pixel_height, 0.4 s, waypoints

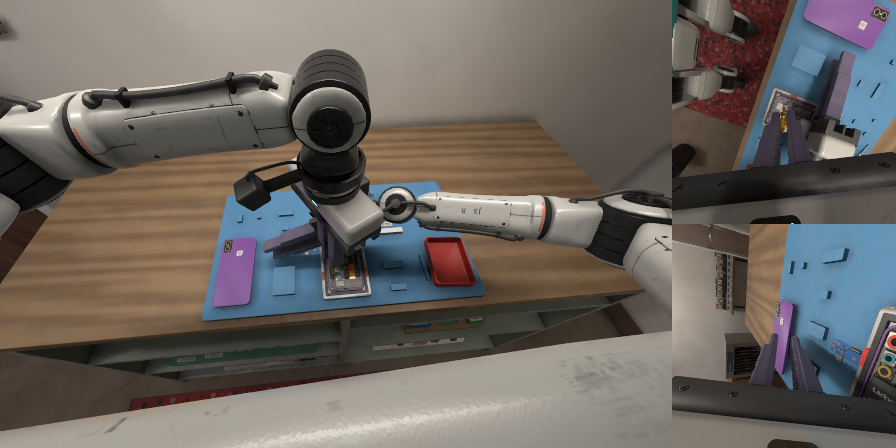R -125 451 261, -90 43 -8, 43 90 3, 20. L -5 371 202, 0 100 1, -58 -1 82, 10. Base. Head -8 54. Camera 507, 0 81 58, 100 0 0

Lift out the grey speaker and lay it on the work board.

R274248056500500500500 L332255133500523500490 B500500500 E500500
